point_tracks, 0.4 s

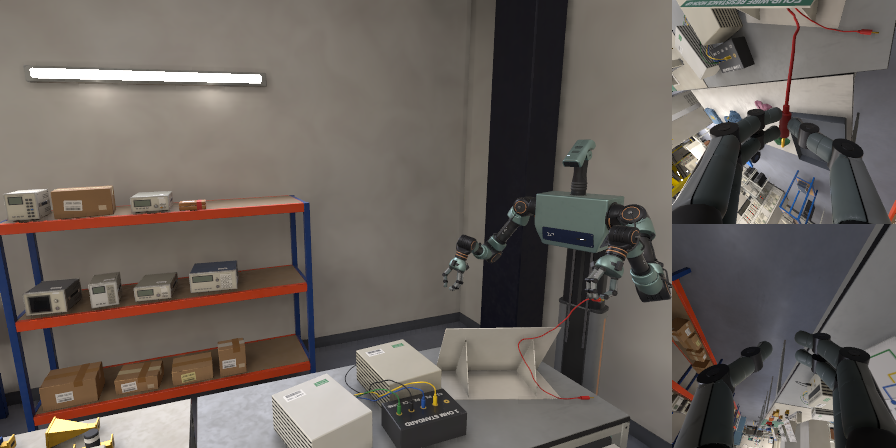R 569 311 2010, -36 93 6, 55 27 -79, 25, tips 0 -22 146, 12 20 147, -12 20 147. L 871 243 1336, -49 86 -13, 87 50 5, 6, tips 0 13 144, 12 -10 146, -12 -11 146. Base. Camera 939, -2 -98 -19
0: (457.4, 262.9, 2.003)
1: (444.9, 283.3, 2.028)
2: (451.8, 286.7, 1.992)
3: (0.000, -0.022, 0.146)
4: (0.012, 0.020, 0.147)
5: (-0.012, 0.020, 0.147)
10: (610.1, 264.2, 1.352)
11: (599.1, 297.6, 1.336)
12: (592.7, 293.9, 1.335)
13: (0.000, 0.013, 0.144)
14: (0.012, -0.010, 0.146)
15: (-0.012, -0.011, 0.146)
base: (0.000, 0.000, 0.000)

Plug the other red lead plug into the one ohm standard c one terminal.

0: (457.4, 262.9, 2.003)
1: (444.9, 283.3, 2.028)
2: (451.8, 286.8, 1.992)
10: (616.3, 241.0, 1.338)
11: (597.6, 269.7, 1.322)
12: (591.6, 266.1, 1.332)
13: (0.000, -0.010, 0.132)
14: (0.012, 0.010, 0.136)
15: (-0.012, 0.008, 0.137)
